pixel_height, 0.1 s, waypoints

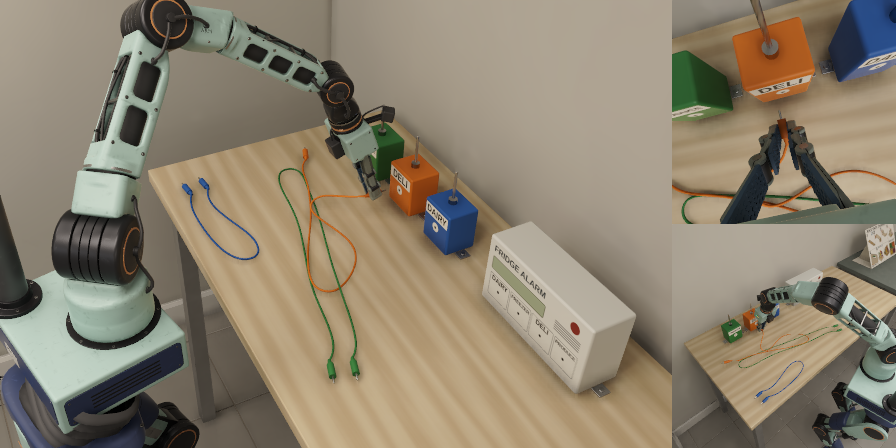R 89 989 1366, 30 94 15, 46 -1 -89, 12. Base. Camera 1052, 1 62 78, 100 -2 0

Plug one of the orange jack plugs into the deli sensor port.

R375187063500500500488 B500500500
